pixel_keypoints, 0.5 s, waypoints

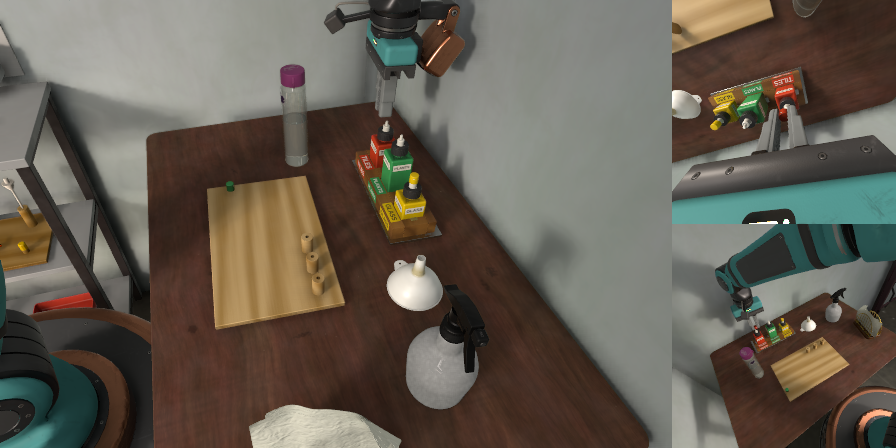R 79 -194 742, -3 72 69, -19 -69 70, 12. Camera 522, 2 -72 -70

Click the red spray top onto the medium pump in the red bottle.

R560217513553330517550321506
